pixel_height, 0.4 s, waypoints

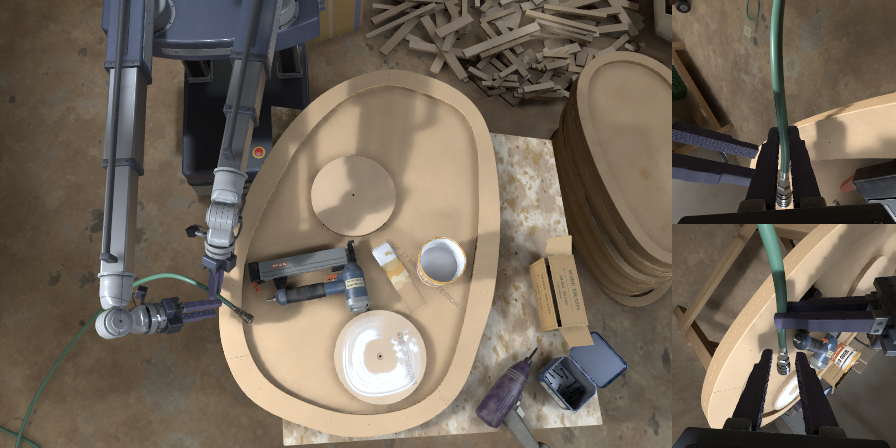R -296 1324 175, 73 65 22, 46 -70 54, 27. L -302 1356 220, -21 78 -59, 40 61 68, 11. Camera 1432, 0 96 28, 100 0 0

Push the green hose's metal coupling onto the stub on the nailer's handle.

R216306098495501504500 L214291075500501501489
